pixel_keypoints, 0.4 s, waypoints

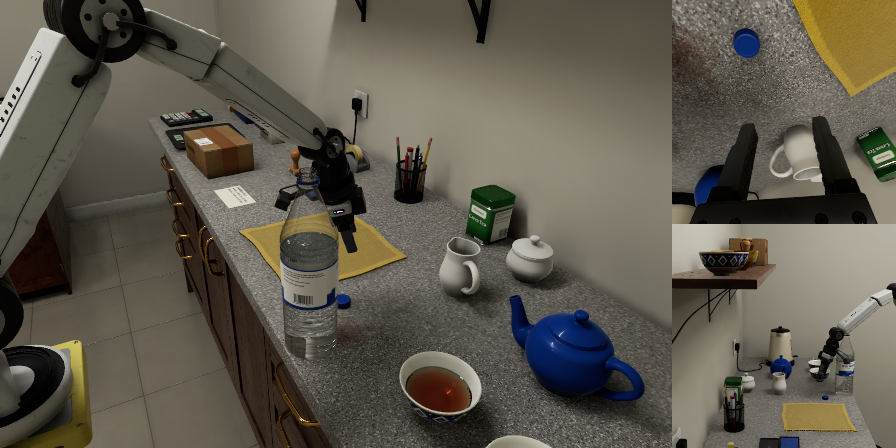R 26 21 824, 26 76 59, 0 -61 79, 44. Camera 553, 1 -88 -48

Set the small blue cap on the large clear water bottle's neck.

R504490575512592540500568543
